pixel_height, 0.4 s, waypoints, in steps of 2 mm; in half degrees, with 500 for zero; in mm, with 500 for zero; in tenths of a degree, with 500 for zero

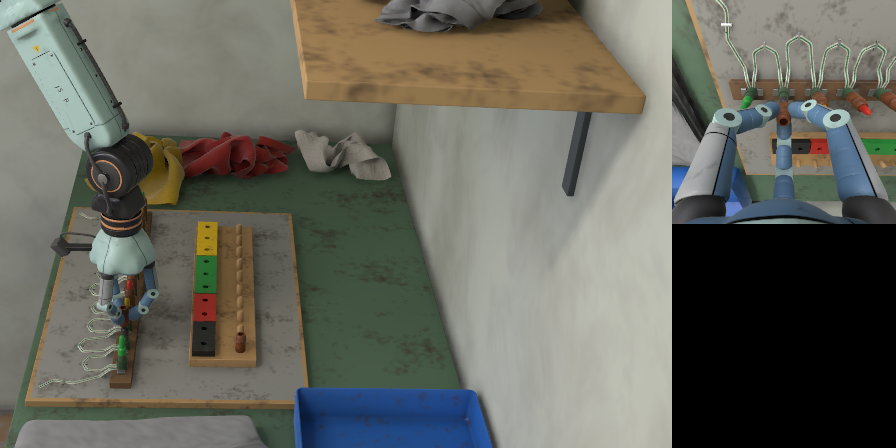R -244 968 1368, 1 100 0, 42 0 91, 10, tips 0 -14 146, 11 7 146, -11 6 146. Base. Camera 1861, 4 50 87, 100 -8 0

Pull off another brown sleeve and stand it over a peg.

R136297459500500500497t500519489i476485482m523486483 B500500500
